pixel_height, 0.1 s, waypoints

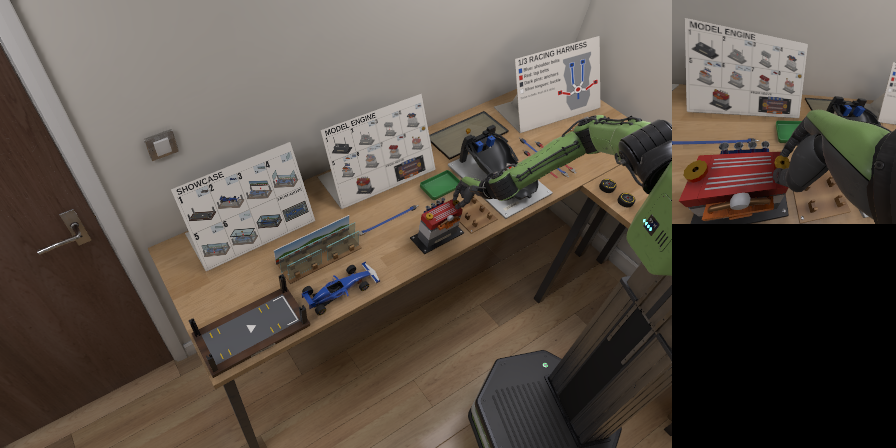R 397 1302 1174, -36 93 -3, -9 0 100, 7, tips 14 31 124, 15 63 124, 6 44 69, -10 40 61. Base. Camera 1447, 0 77 64, 100 0 0

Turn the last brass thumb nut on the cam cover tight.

R456202145501593501493t503513497i502489497m500500496r500501496 B500500500
